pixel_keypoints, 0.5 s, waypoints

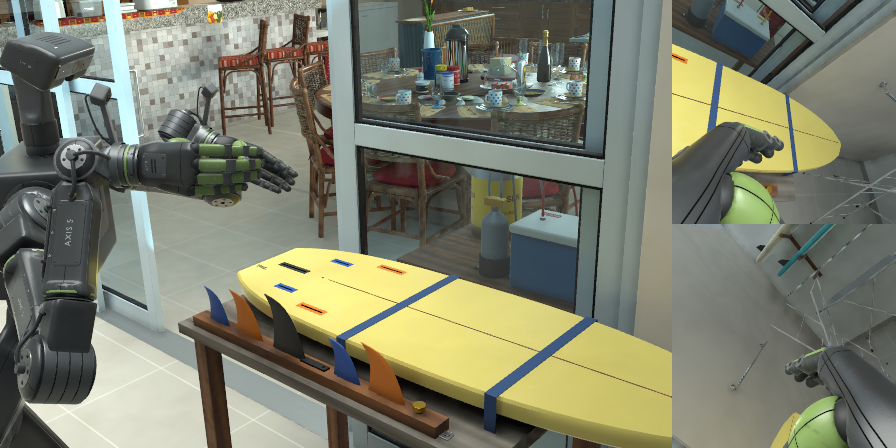R -150 -105 1146, 83 -10 56, 56 15 -81, 96, tips 15 -12 123, 21 106 124, 4 106 125, -13 107 122, -28 104 102. L -131 -105 1536, 59 47 -65, -69 -12 -71, 96, tips 15 12 123, 21 -106 124, 4 -106 125, -13 -107 122, -28 -104 102. Base. Camera 1630, -5 -94 -33

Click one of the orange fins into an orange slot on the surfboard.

R321399499381389499416397499 L403383499411413499455427499 B529540416
